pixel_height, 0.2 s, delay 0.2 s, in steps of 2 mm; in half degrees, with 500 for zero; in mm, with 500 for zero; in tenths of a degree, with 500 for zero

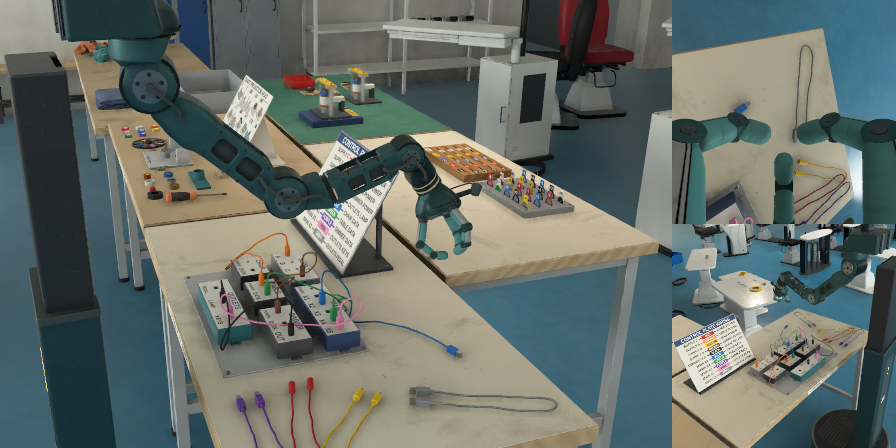R 253 691 1535, 33 83 -45, -46 -28 -84, 27, tips 0 -22 137, 19 11 137, -19 11 137. Base. Camera 1744, 0 37 93, 100 0 0

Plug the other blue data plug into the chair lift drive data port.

R454272506500500500501t500499500i501500500m500500500 B500500500
